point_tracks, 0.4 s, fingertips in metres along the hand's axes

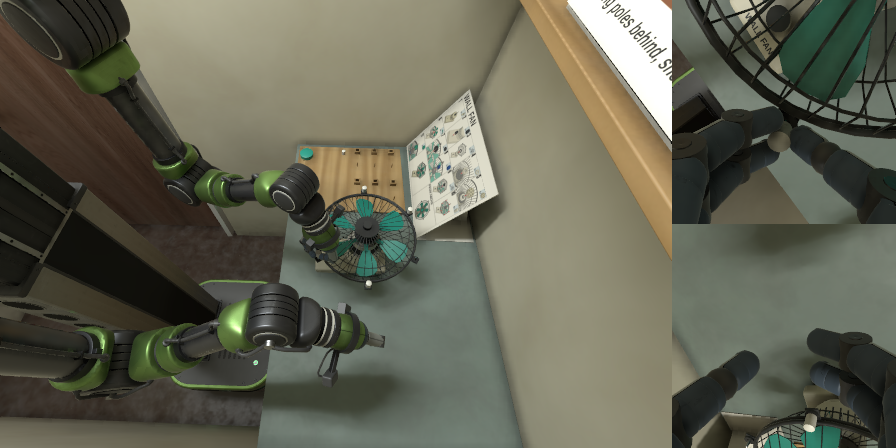R 47 233 607, 34 43 84, -93 -1 38, 30, tips 0 -24 146, 12 23 147, -12 23 147. L -42 73 757, -8 44 89, 77 59 -22, 4, tips 0 11 145, 12 -9 147, -12 -9 147. Base. Camera 877, 0 -51 -86
0: (339.1, 330.5, 0.506)
1: (370.3, 340.2, 0.597)
2: (346.7, 336.3, 0.616)
3 thumb: (0.000, -0.024, 0.146)
4 index: (0.012, 0.023, 0.147)
5 middle: (-0.012, 0.023, 0.147)
10: (320.0, 232.3, 0.650)
11: (321.8, 254.9, 0.754)
12: (314.7, 249.1, 0.759)
13 thumb: (0.000, 0.011, 0.145)
14 index: (0.012, -0.009, 0.147)
15 middle: (-0.012, -0.009, 0.147)
base: (0.000, 0.000, 0.000)

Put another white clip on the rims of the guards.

0: (339.2, 330.5, 0.506)
1: (370.4, 340.3, 0.597)
2: (346.8, 336.4, 0.616)
10: (319.9, 233.4, 0.653)
11: (321.2, 255.3, 0.758)
12: (315.2, 250.5, 0.762)
13 thumb: (0.000, 0.009, 0.144)
14 index: (0.012, -0.007, 0.146)
15 middle: (-0.012, -0.007, 0.146)
